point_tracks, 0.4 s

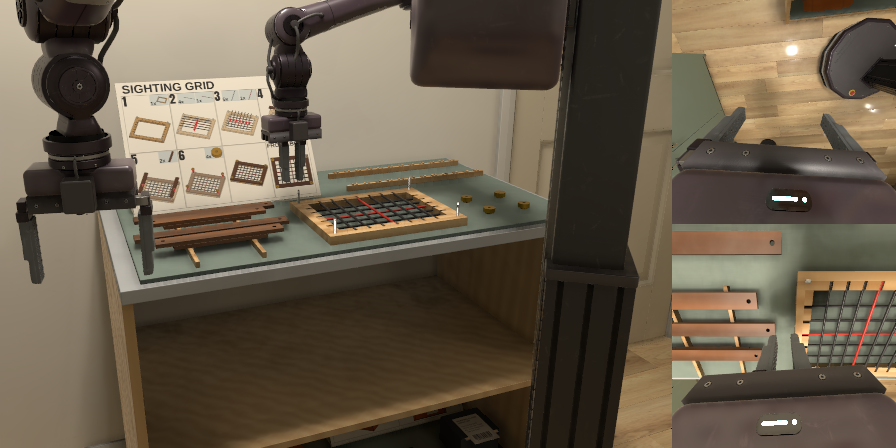R -88 -99 1368, 0 95 32, 89 -14 43, 19. L -278 49 779, 0 95 32, 98 -7 20, 110. Base. Camera 463, 0 -95 -32
0: (290.3, 114.2, 1.330)
1: (282.6, 175.0, 1.360)
2: (300.3, 172.8, 1.376)
10: (79.7, 163.6, 0.741)
11: (150.8, 261.4, 0.792)
12: (31.8, 270.4, 0.766)
base: (0.000, 0.000, 0.000)

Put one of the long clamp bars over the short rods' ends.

0: (287.4, 113.8, 1.321)
1: (280.0, 174.9, 1.352)
2: (297.8, 172.6, 1.368)
10: (73.4, 169.3, 0.734)
11: (146.2, 267.0, 0.785)
12: (26.2, 277.0, 0.760)
base: (0.000, 0.001, 0.002)
